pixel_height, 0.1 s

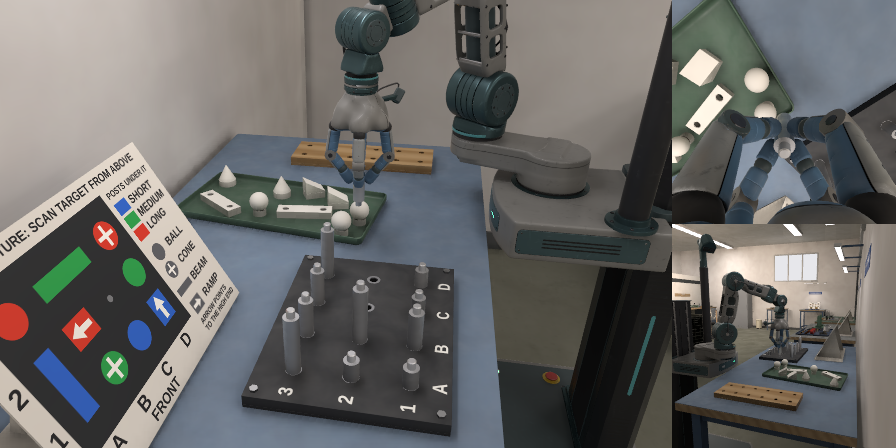R 42 430 998, 0 100 0, -7 0 -100, 16, tips 0 -17 157, 18 0 157, 0 18 157, -17 0 157. Base. Camera 571, 0 47 88, 100 0 0

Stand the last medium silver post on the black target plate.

R364188141500477500485t500511495i484500491m500482490r518500490 B500500500
